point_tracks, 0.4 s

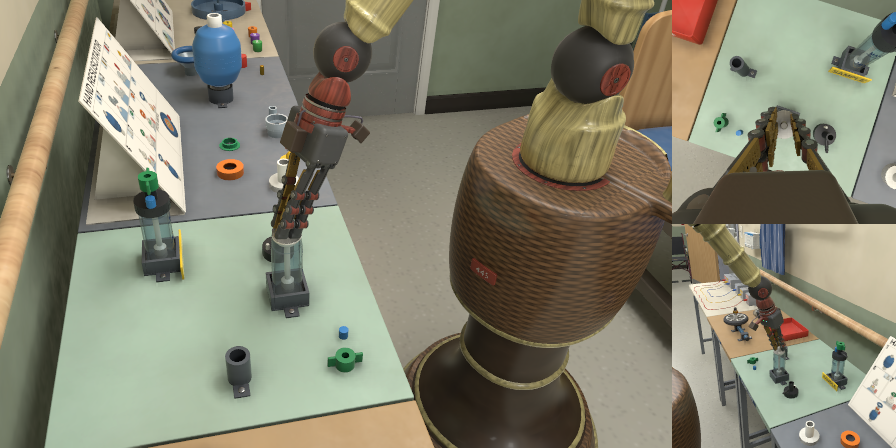R -80 -4 977, -32 85 41, -56 -52 64, 21. Camera 759, 4 -79 -61
0: (307.3, 152.7, 0.928)
1: (290.8, 227.6, 0.964)
2: (277.9, 214.1, 0.990)

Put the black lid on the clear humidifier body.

0: (304.3, 127.6, 0.930)
1: (295.0, 209.0, 0.959)
2: (267.7, 182.6, 1.007)
